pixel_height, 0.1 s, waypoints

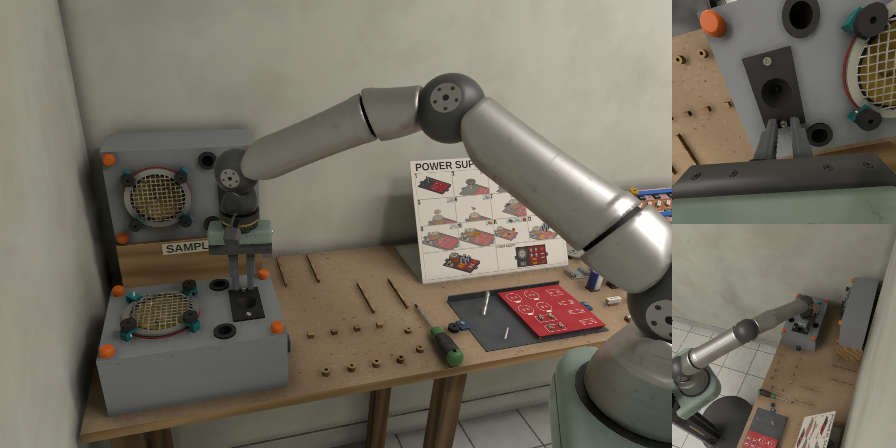R -155 527 791, 0 100 0, -99 0 -12, 16. Base. Camera 670, 2 45 89, 100 -4 0

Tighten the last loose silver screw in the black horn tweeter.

R242282142500501500484 B500500500
